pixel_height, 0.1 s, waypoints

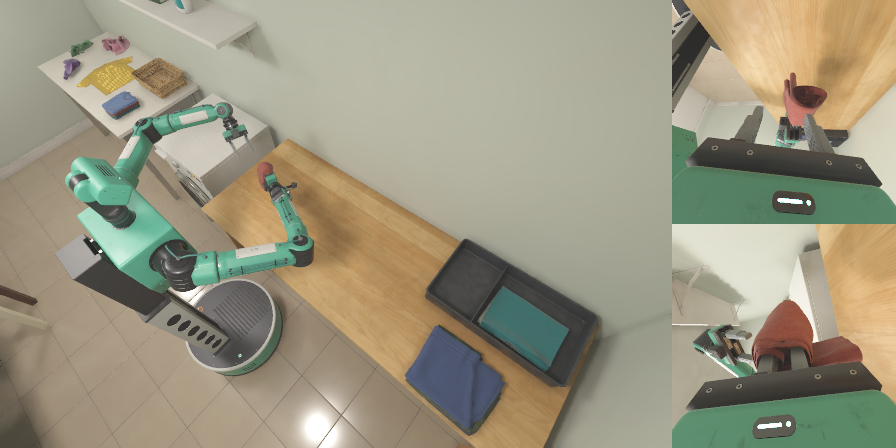R -445 1176 1060, -46 13 88, 2 99 -14, 17. L -543 1096 1131, 29 79 -53, 88 -1 47, 60. Base. Camera 1415, -7 84 53, 100 8 0

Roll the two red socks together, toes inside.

R266172239501500499501 L247155280476501489496 B500500500
